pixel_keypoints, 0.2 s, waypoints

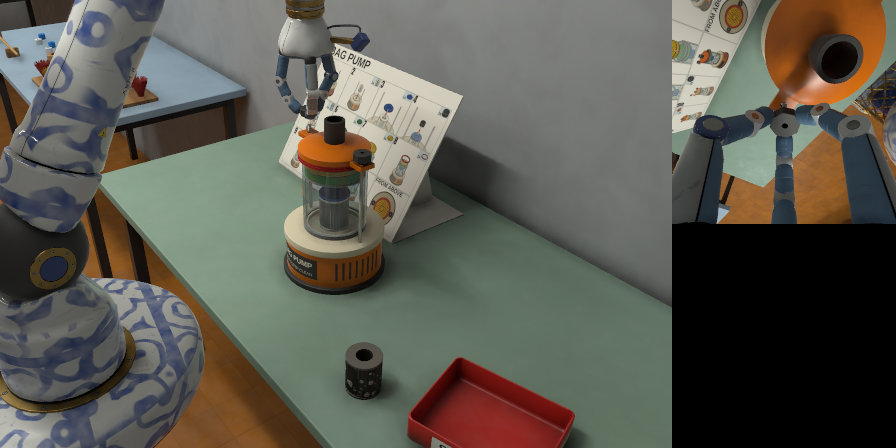R -46 -196 1038, 0 85 53, -76 35 -55, 24, tips 0 -20 146, 18 10 146, -16 10 146. Base. Camera 665, 0 -85 -53

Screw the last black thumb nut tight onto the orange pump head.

R469221504478326499465332508t500506498i491495496m509496496 B500500500
